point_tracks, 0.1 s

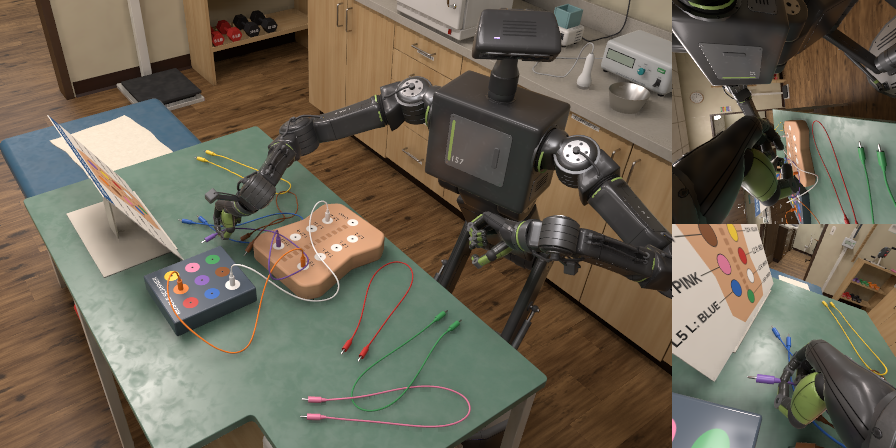R -294 29 1653, -30 83 47, -44 -56 70, 0, tips 18 37 106, 20 48 107, 6 44 66, -10 42 58, -21 41 53. L 278 62 1373, -74 50 45, -5 63 -78, 12, tips 18 -28 106, 18 -66 107, 7 -44 74, -10 -41 66, -21 -39 60. Base. Camera 1989, 1 -78 -62
0: (229.1, 194.3, 1.596)
1: (219.8, 236.9, 1.646)
2: (217.3, 232.4, 1.660)
3: (0.018, 0.037, 0.106)
4: (0.020, 0.048, 0.107)
5: (0.006, 0.044, 0.066)
6: (-0.010, 0.042, 0.058)
7: (-0.021, 0.041, 0.053)
10: (517.3, 224.4, 1.319)
11: (468.4, 257.8, 1.361)
12: (466.8, 247.8, 1.385)
13: (0.018, -0.028, 0.106)
14: (0.018, -0.066, 0.107)
15: (0.007, -0.044, 0.074)
16: (-0.010, -0.041, 0.066)
17: (-0.021, -0.039, 0.060)
base: (0.000, 0.000, 0.000)

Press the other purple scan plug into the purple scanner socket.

0: (227.7, 190.2, 1.587)
1: (219.1, 233.4, 1.637)
2: (216.5, 228.8, 1.651)
3: (0.018, 0.040, 0.105)
4: (0.021, 0.043, 0.104)
5: (0.006, 0.044, 0.067)
6: (-0.011, 0.042, 0.058)
7: (-0.021, 0.040, 0.053)
10: (517.3, 224.5, 1.319)
11: (468.4, 257.9, 1.361)
12: (466.7, 247.7, 1.386)
16: (-0.010, -0.041, 0.065)
